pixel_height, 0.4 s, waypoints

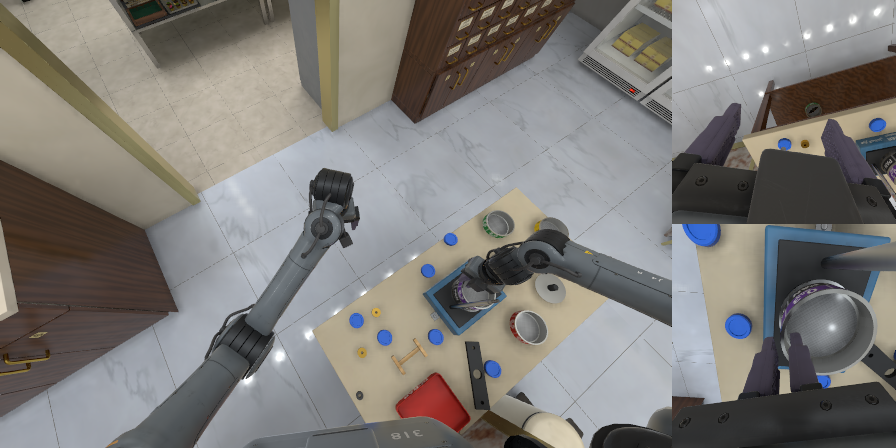R 398 781 120, 0 100 0, 75 0 -66, 16. L -5 652 248, 0 100 0, 99 0 11, 94. Base. Camera 912, 0 93 36, 100 0 0

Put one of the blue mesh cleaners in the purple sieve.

R458270148500480500540 B500500500
